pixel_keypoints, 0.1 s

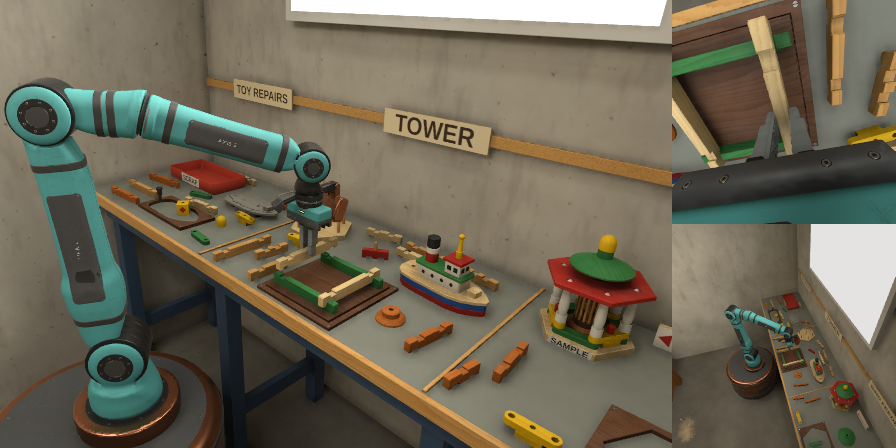R -70 62 1242, -4 91 40, -73 -31 62, 15. Base. Camera 636, 4 -92 -40

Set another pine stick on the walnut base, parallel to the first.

R474471499475540502470536495 B500500500
